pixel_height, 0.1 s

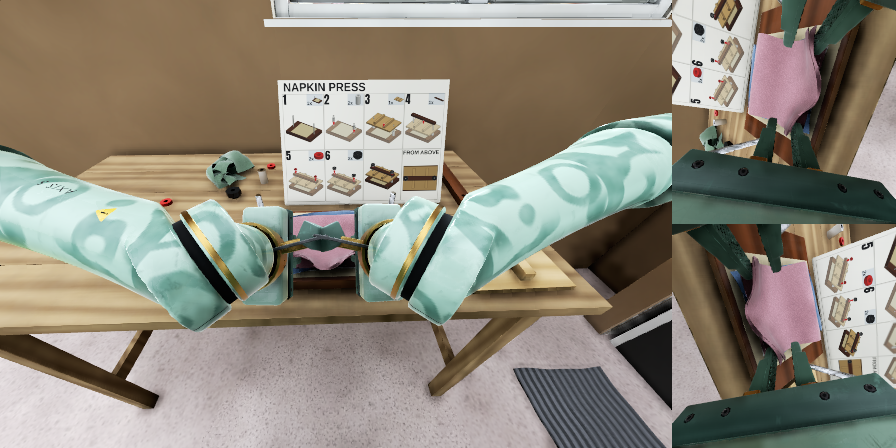R 37 277 253, -15 71 69, -2 -70 71, 21. L -71 278 249, 12 71 69, 2 70 -72, 21. Base. Head -3 41. Camera 362, 0 66 75, 100 0 0

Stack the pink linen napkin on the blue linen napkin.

R358248091495500500505 L291250090495500500505 B500500500
